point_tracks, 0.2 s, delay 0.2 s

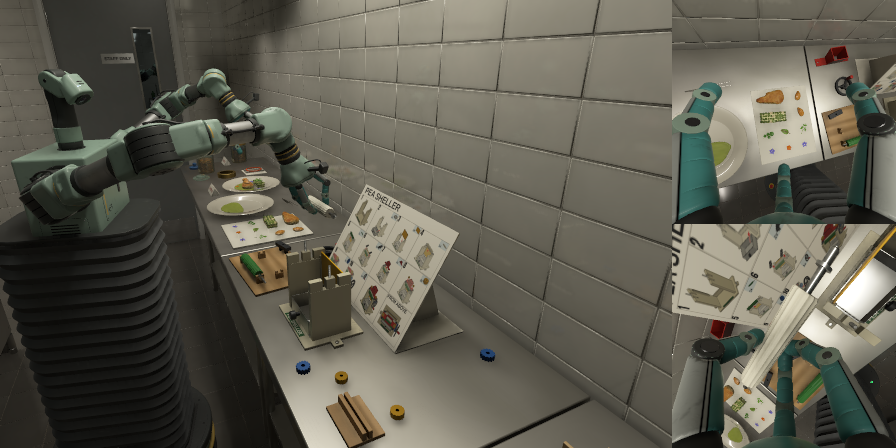R -58 -43 1120, 37 79 49, -81 53 -24, 17, tips 0 -33 147, 5 5 146, -6 5 145. L -292 -321 1568, 59 76 28, 60 -17 -78, 142, tips 0 82 147, 71 -41 147, -71 -41 147. Base. Camera 618, -2 -93 -37
0: (294.1, 168.0, 1.061)
1: (318.9, 203.0, 1.124)
2: (307.4, 210.3, 1.116)
3: (0.000, -0.033, 0.147)
4: (0.005, 0.005, 0.146)
5: (-0.006, 0.005, 0.145)
10: (234.9, 109.2, 1.534)
11: (266.4, 128.8, 1.504)
12: (246.5, 143.4, 1.631)
13: (0.000, 0.082, 0.147)
14: (0.071, -0.041, 0.147)
15: (-0.071, -0.041, 0.147)
base: (0.000, 0.000, 0.000)

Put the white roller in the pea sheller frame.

0: (294.7, 183.1, 0.958)
1: (330.3, 211.9, 1.022)
2: (324.1, 218.7, 1.020)
3: (0.000, -0.021, 0.143)
4: (-0.007, -0.004, 0.137)
5: (0.005, -0.002, 0.138)
10: (234.9, 109.1, 1.533)
11: (266.3, 128.7, 1.504)
12: (246.5, 143.3, 1.630)
